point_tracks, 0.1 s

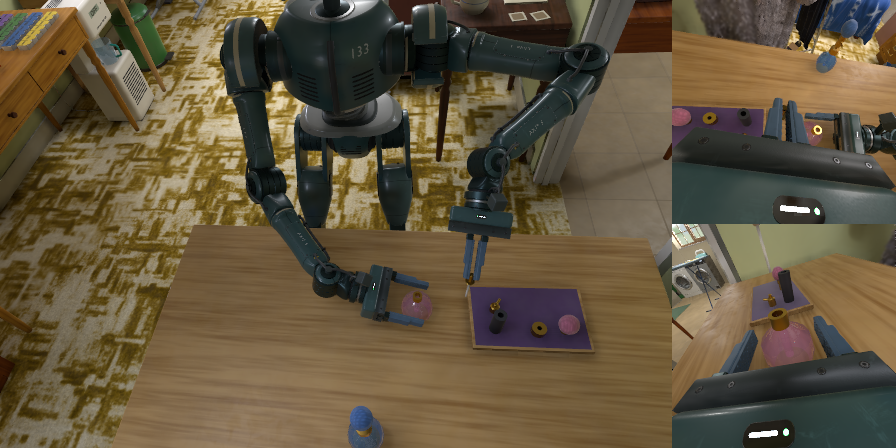R 182 171 983, 97 23 -6, -23 80 -56, 79. L 257 93 858, -14 99 2, -96 -14 23, 7. Base. Camera 956, -11 -59 -80
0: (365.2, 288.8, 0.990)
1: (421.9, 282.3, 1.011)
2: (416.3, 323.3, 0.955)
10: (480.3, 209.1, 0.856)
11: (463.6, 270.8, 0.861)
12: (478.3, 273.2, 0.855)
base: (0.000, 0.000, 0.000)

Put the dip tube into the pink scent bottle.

0: (364.4, 290.1, 0.996)
1: (419.7, 291.6, 1.006)
2: (416.3, 316.0, 0.973)
10: (480.3, 209.1, 0.856)
11: (465.4, 271.1, 0.860)
12: (476.5, 272.9, 0.856)
